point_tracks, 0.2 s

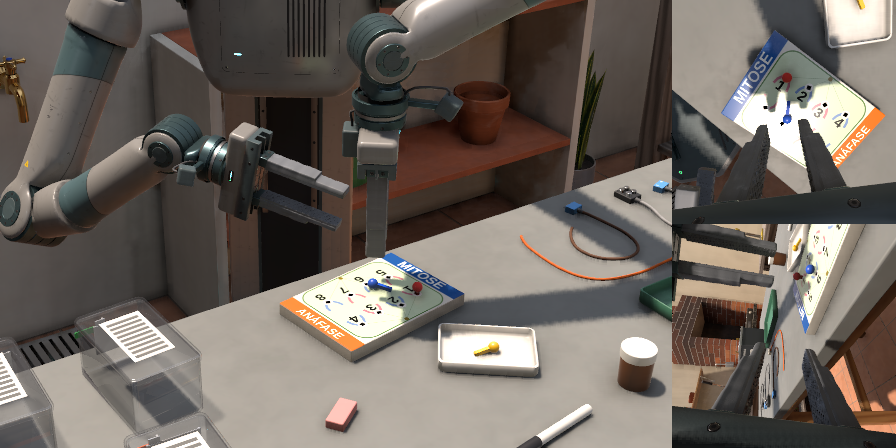R -1 -25 1568, 91 35 -22, -19 82 54, 44. L 52 19 1444, -1 87 49, -8 49 -87, 34. Camera 1607, 1 -87 -49
0: (257.2, 175.6, 1.594)
1: (338.3, 186.1, 1.550)
2: (329.7, 223.8, 1.585)
10: (378.0, 154.1, 1.385)
11: (374.4, 248.7, 1.420)
12: (376.5, 227.7, 1.467)

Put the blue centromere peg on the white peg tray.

0: (257.3, 175.5, 1.594)
1: (338.3, 186.0, 1.551)
2: (329.7, 223.8, 1.585)
10: (375.6, 181.2, 1.401)
11: (370.3, 274.2, 1.435)
12: (375.0, 253.0, 1.482)
